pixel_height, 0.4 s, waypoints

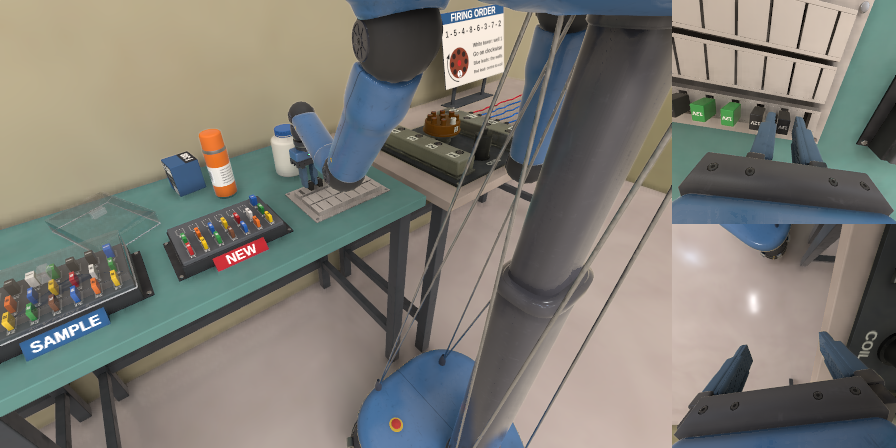R 636 567 1057, 0 100 0, -74 0 67, 94. L -123 566 1004, 0 100 0, -82 0 -57, 25. Base. Camera 614, -4 60 80, 100 6 0

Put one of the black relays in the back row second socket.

R535161048 L309183038500500500500 B500500500
